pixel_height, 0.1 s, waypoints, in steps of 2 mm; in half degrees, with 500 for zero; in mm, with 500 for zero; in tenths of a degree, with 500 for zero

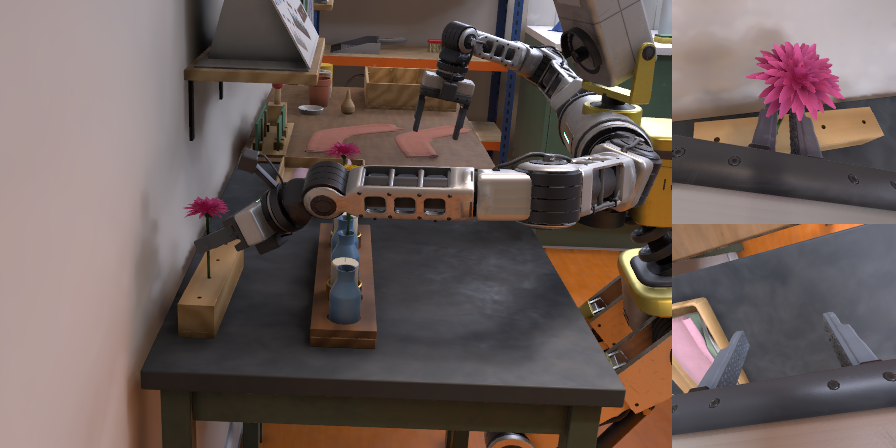R 239 440 1895, -17 99 1, 98 17 -2, 80. L -169 446 1165, -81 50 31, 36 0 93, 14. Base. Camera 1352, 1 33 94, 100 -3 0

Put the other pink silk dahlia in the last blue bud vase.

R435129456499500501500 L207241453500500501497
